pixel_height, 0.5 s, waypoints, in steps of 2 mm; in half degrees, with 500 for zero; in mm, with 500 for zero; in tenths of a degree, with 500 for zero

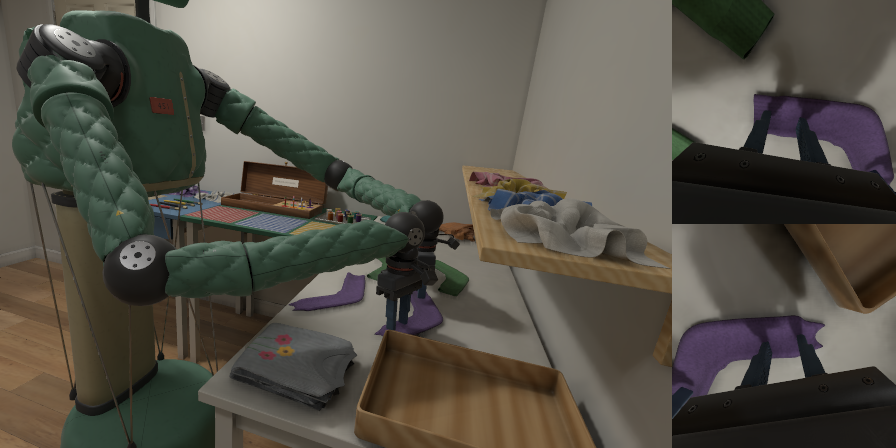R 172 407 730, 5 100 -5, -71 0 -70, 36. L 266 406 907, 7 100 -1, -8 0 -100, 36. Base. Camera 1213, 2 25 97, 100 -8 0

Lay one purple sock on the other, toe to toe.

R396324398 L419293398 B500500500
